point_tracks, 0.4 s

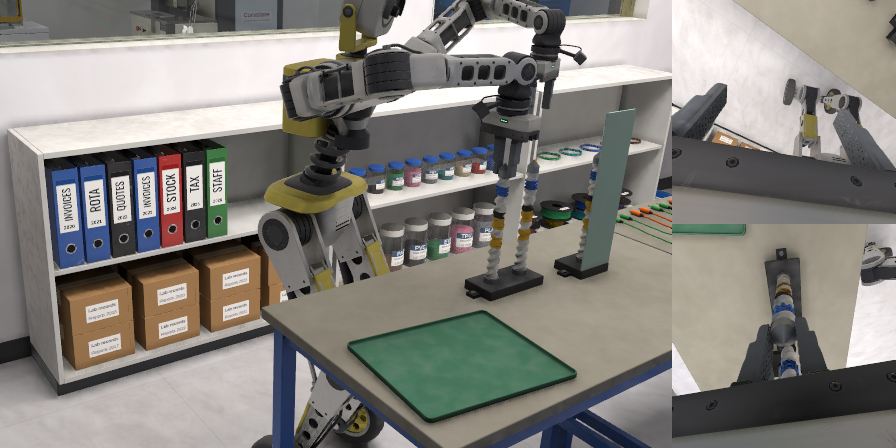R 350 -113 1625, -4 93 36, -68 -29 67, 24. L 504 -290 1955, -4 93 36, -56 27 -78, 110. Base. Camera 741, 4 -93 -36
0: (511.0, 111.8, 1.582)
1: (512.6, 171.2, 1.610)
2: (495.2, 166.1, 1.640)
10: (543.3, 58.4, 1.913)
11: (527.1, 111.0, 1.905)
12: (545.8, 102.8, 2.006)
base: (0.000, 0.000, 0.000)

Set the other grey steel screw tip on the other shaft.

0: (511.5, 112.4, 1.581)
1: (516.2, 172.7, 1.605)
2: (492.8, 165.8, 1.644)
10: (543.5, 58.4, 1.912)
11: (527.2, 111.1, 1.904)
12: (546.0, 102.8, 2.006)
